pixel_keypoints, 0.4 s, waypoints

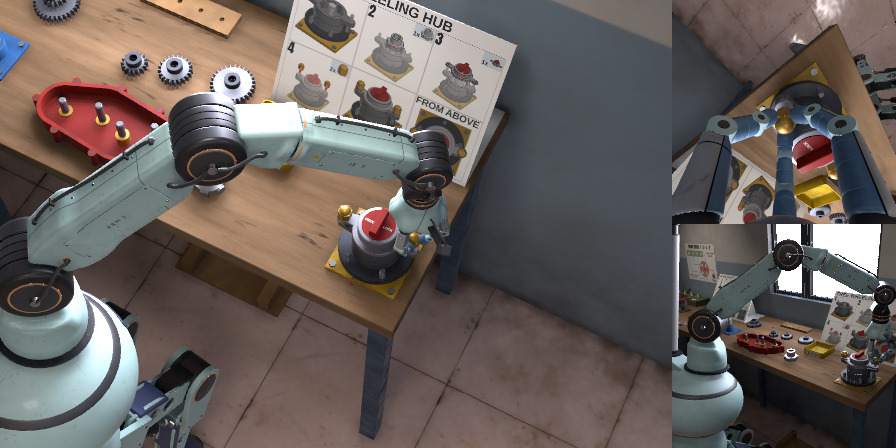R 133 24 1929, -2 47 88, -100 -9 3, 16, tips 0 -16 146, 16 6 146, -12 8 145. Base. Camera 1834, 1 -47 -88

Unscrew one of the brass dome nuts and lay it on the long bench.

R581469501581520501570520500t500513493i481490489m515490491 B500500500
